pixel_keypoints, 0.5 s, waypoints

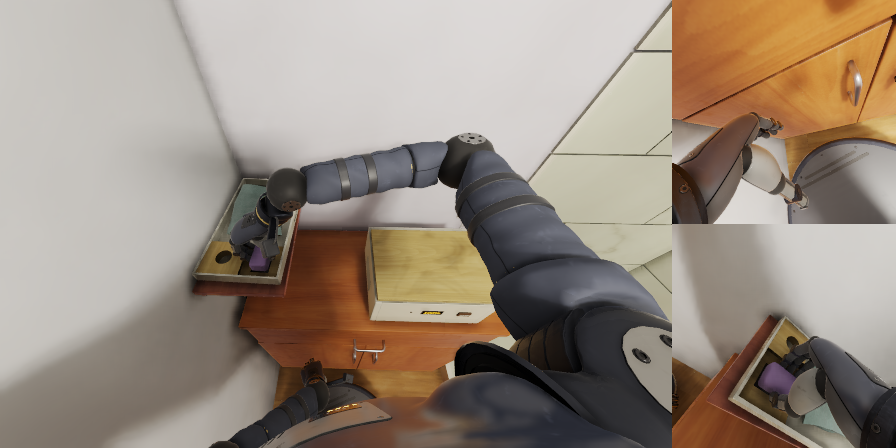R -180 75 527, 3 62 78, -100 0 3, 35, tips 15 21 124, 20 71 125, 4 71 125, -13 71 121, -28 68 110. L -57 578 819, 8 82 57, 31 52 -79, 96, tips 15 12 123, 21 -106 124, 4 -106 125, -13 -107 122, -28 -104 102. Base. Head -19 49. Camera 1563, 0 -66 -75

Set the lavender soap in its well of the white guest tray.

R407503516433549513416549512t500522494i500489497m500491497r500497501l500500500 L479711499488760500480709500m500500500r500500500 B500500500
